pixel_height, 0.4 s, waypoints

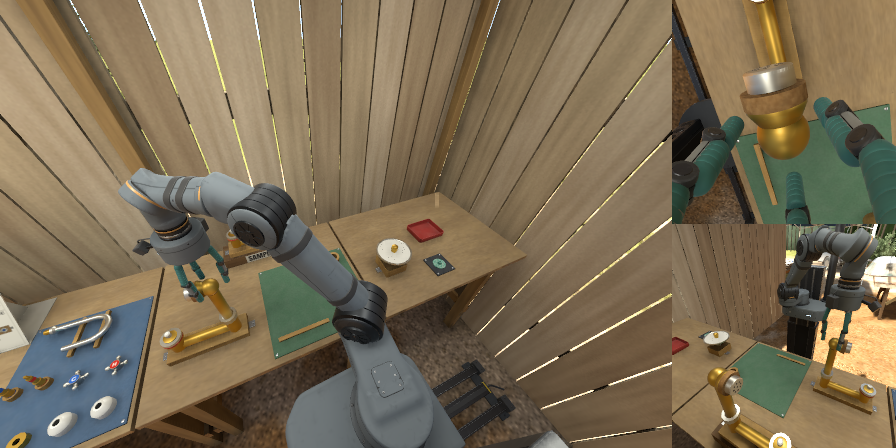R -351 532 358, -1 100 0, -79 0 62, 72. Base. Camera 812, 0 66 75, 100 0 0

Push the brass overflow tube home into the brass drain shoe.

R203273330502500505501 B500500500
